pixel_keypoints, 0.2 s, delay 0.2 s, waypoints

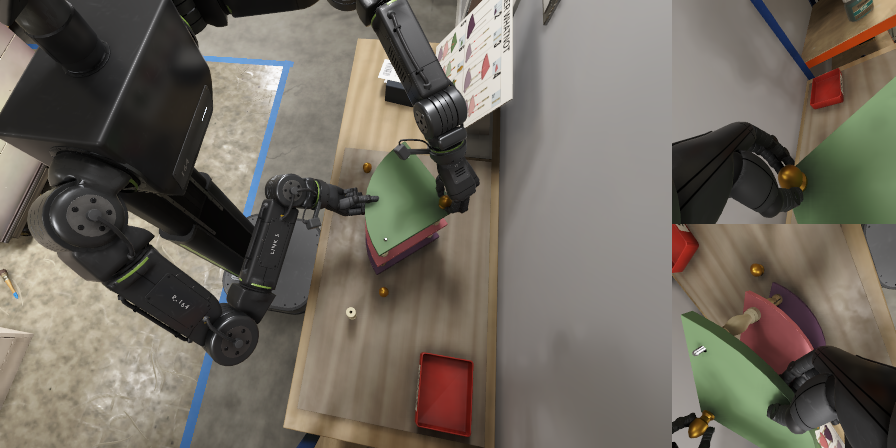R 84 -52 765, 98 -17 -5, 11 33 94, 7, tips 14 30 104, 21 49 105, 4 49 105, -9 36 47, -18 35 42. L 230 -49 718, 9 31 94, -50 -80 32, 20, tips 12 -23 104, 20 -56 105, 5 -55 105, -8 -34 53, -17 -33 48. Base. Camera 941, -8 -34 -94

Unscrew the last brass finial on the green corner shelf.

R484478501536461505536467497t503519492i498491496m500491496r500500500l501499501 L624425499604464492615466506t501488497i500504499m500506499r500500497l500500498 B500499500
